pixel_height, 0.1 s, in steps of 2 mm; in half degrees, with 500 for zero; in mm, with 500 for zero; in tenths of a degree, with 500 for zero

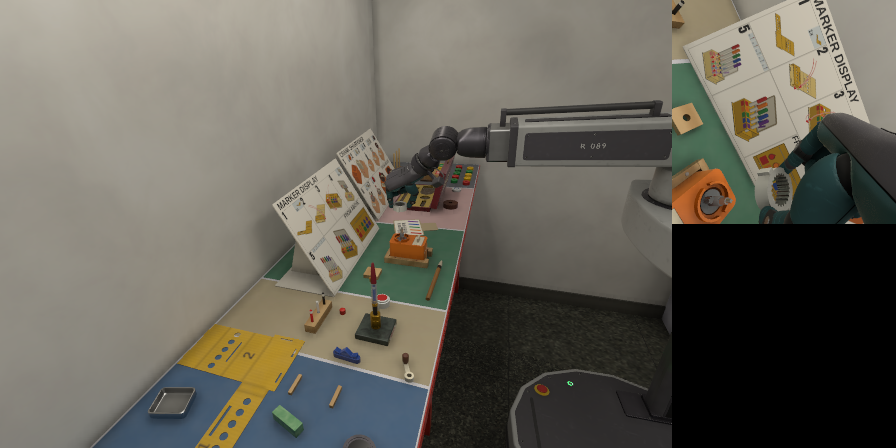R 147 425 985, 5 93 38, -99 -2 17, 16, tips 14 20 122, 15 69 123, 7 32 70, -8 28 65, -17 31 57. Base. Camera 1413, -4 43 90, 100 9 0

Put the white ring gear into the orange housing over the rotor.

R400212479499501499485t502518495i502484497m500500501r500500498l500500501 B500500500
